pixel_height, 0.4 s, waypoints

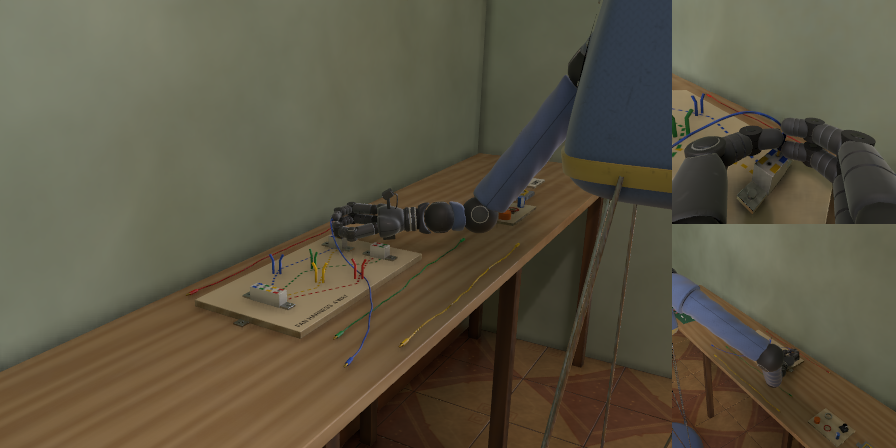R -10 531 1645, -99 8 6, 5 -15 99, 0, tips 0 -12 158, 15 6 160, -15 8 160. Base. Camera 604, 0 31 95, 100 0 0

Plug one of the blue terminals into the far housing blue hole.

R334226067500500500500t500505497i500497498m500497499 B500500500
